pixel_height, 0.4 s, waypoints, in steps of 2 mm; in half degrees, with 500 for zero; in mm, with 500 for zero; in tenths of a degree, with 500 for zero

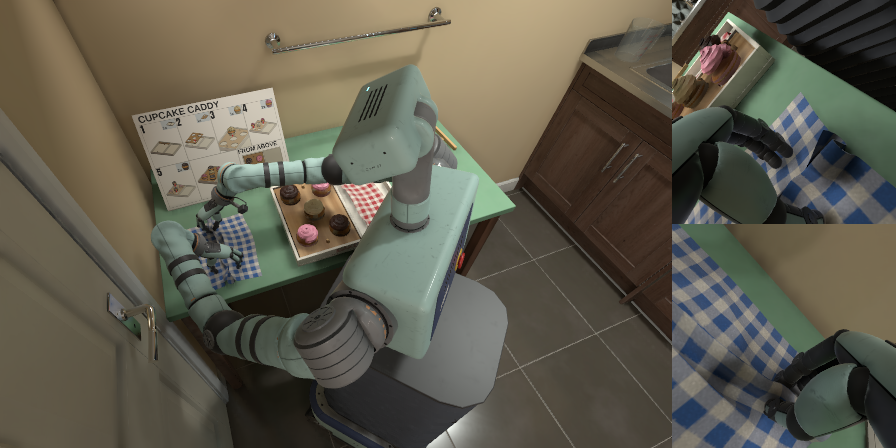R -362 902 689, -3 100 -2, -93 -3 -36, 0, tips 13 37 102, 18 48 104, 3 49 104. L -295 901 552, 1 100 0, -94 1 -34, 49, tips 12 -9 105, 18 -70 106, 3 -70 105. Base. Camera 1717, 1 78 62, 100 -2 0

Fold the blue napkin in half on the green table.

R212228408t502513494i499489496m501496498 L227268404500500500489t501490499i500506500m500504500 B500500500
